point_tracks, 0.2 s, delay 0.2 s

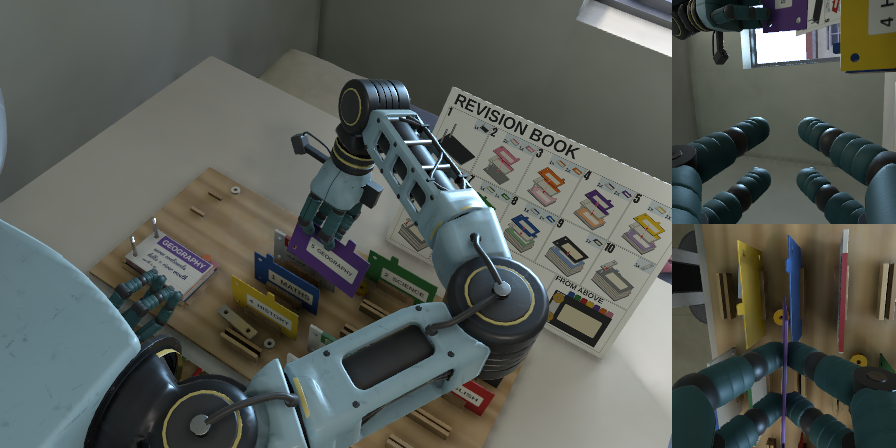R -19 14 901, -30 71 64, 52 -44 73, 0, tips 19 -5 130, 19 6 130, -19 5 131, -19 -6 130. L -257 95 919, 69 -70 19, 7 33 94, 17, tips 18 16 131, 19 -17 131, -19 -16 131, -19 16 131. Base. Camera 897, 9 -64 -77
0: (347.3, 168.9, 0.825)
1: (317.8, 235.5, 0.894)
2: (325.2, 229.3, 0.909)
3: (0.019, -0.005, 0.130)
4: (0.019, 0.006, 0.130)
5: (-0.019, 0.005, 0.131)
6: (-0.019, -0.006, 0.130)
10: (98.4, 347.7, 0.896)
11: (164.7, 290.7, 0.936)
12: (156.4, 284.8, 0.902)
13: (0.018, 0.016, 0.131)
14: (0.019, -0.017, 0.131)
15: (-0.019, -0.016, 0.131)
16: (-0.019, 0.016, 0.131)
base: (0.000, 0.000, 0.000)

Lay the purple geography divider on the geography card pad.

0: (287.1, 154.4, 0.845)
1: (240.6, 220.2, 0.887)
2: (248.4, 217.7, 0.905)
3: (0.019, 0.016, 0.117)
4: (0.019, -0.026, 0.107)
5: (-0.019, -0.028, 0.105)
6: (-0.019, 0.027, 0.106)
10: (90.3, 334.5, 0.913)
11: (153.8, 280.1, 0.917)
12: (140.1, 279.9, 0.882)
14: (0.019, -0.017, 0.130)
